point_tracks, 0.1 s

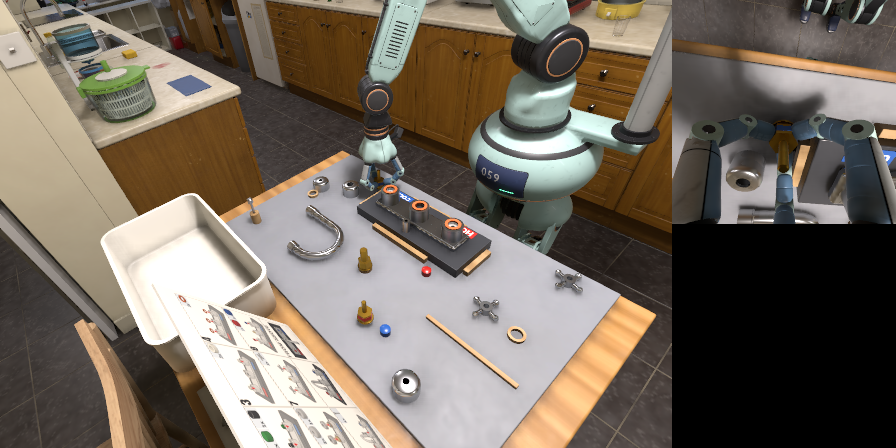R 117 -107 988, 12 74 66, 29 61 -74, 20, tips 0 -19 131, 16 8 132, -14 9 132. Base. Camera 1472, -12 -74 -66
0: (376.1, 144.3, 0.909)
1: (375.2, 179.6, 1.003)
2: (380.8, 187.4, 0.973)
3: (0.000, -0.019, 0.131)
4: (0.016, 0.008, 0.132)
5: (-0.014, 0.009, 0.132)
base: (0.000, 0.000, 0.000)

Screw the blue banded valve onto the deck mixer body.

0: (376.0, 140.4, 0.901)
1: (376.1, 177.7, 0.990)
2: (379.6, 182.6, 0.971)
3: (0.000, -0.013, 0.127)
4: (0.004, 0.003, 0.124)
5: (-0.003, 0.002, 0.124)
